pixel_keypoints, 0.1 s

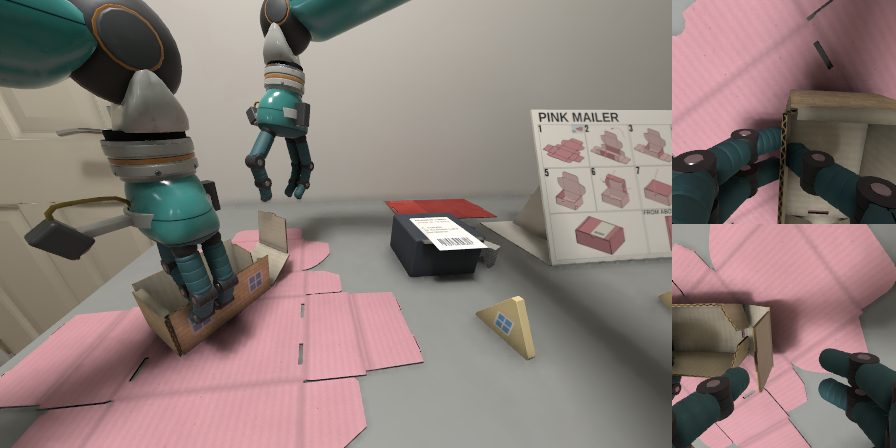R -93 -58 381, -10 96 27, 51 -19 84, 48, tips 0 -33 146, 12 32 146, -12 32 146. L -152 90 257, 0 91 42, -85 -22 48, 0, tips 0 8 144, 12 -6 146, -12 -6 145. Base. Head -45 25. Camera 1048, 0 -91 -42

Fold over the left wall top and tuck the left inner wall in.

R458340564438448542466447549t500500500i500500500m500500500 L336478514363617511373627511t500481490i500516493m500514494 B500500500
